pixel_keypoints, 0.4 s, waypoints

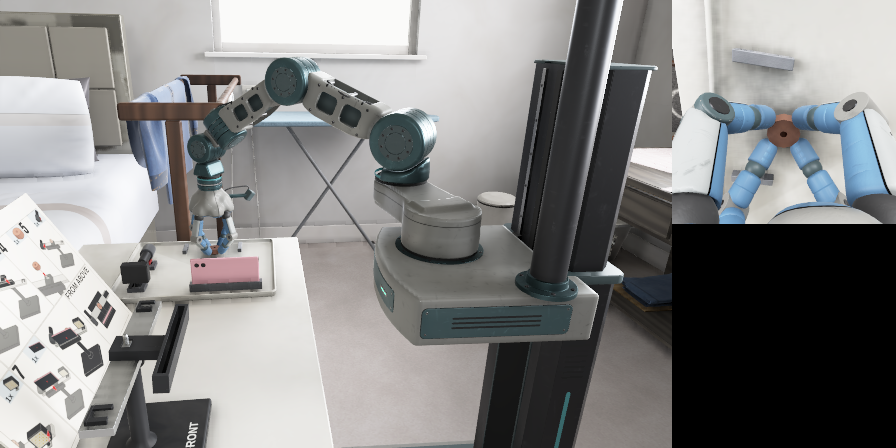R -315 59 1274, -2 94 35, -47 30 -83, 28, tips 0 -24 155, 24 0 154, 0 23 154, -23 0 154. Base. Camera 533, 2 -94 -35

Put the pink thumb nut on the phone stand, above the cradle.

R375458494382521489374527500t500510496i486500494m500485493r514500494 B500500500
